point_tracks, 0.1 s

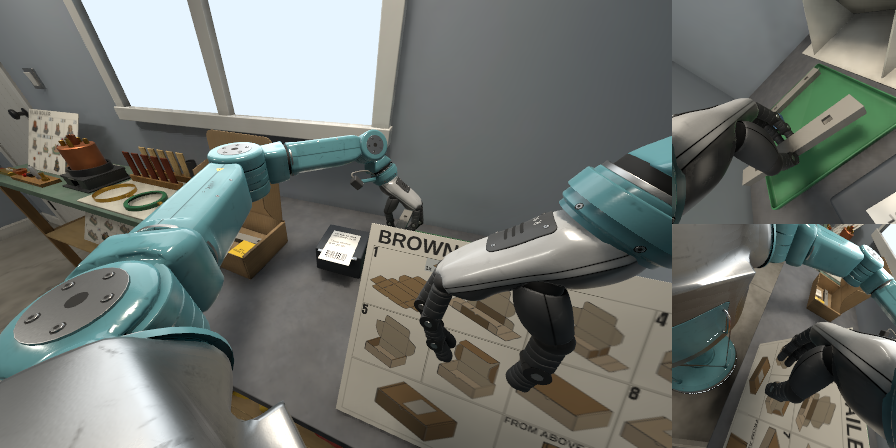R 127 119 199, 12 93 34, -78 -12 62, 40, tips 15 20 125, 21 74 126, 4 75 125. L 167 12 587, 0 81 58, -94 -20 29, 19, tips 14 -29 124, 25 -62 125, 5 -65 125. Base. Head 51 35. Camera 1249, 0 -82 -58
0: (494.5, 233.0, 0.158)
1: (521.4, 375.2, 0.181)
2: (442.3, 341.8, 0.217)
3: (0.015, 0.020, 0.125)
4: (0.021, 0.074, 0.126)
5: (0.004, 0.075, 0.125)
10: (407.2, 186.2, 0.517)
11: (391.3, 226.2, 0.593)
12: (406.3, 229.3, 0.582)
13: (0.014, -0.029, 0.124)
14: (0.025, -0.062, 0.125)
15: (0.005, -0.065, 0.125)
base: (0.000, 0.000, 0.000)
head: (0.898, 0.618)

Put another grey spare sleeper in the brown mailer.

0: (494.2, 233.0, 0.158)
1: (521.4, 375.1, 0.181)
2: (442.0, 341.6, 0.218)
4: (0.021, 0.075, 0.126)
10: (395.1, 178.0, 0.517)
11: (383.5, 220.2, 0.588)
12: (392.7, 221.3, 0.584)
13: (0.020, -0.066, 0.107)
14: (0.020, -0.041, 0.116)
15: (0.005, -0.051, 0.120)
head: (0.895, 0.618)
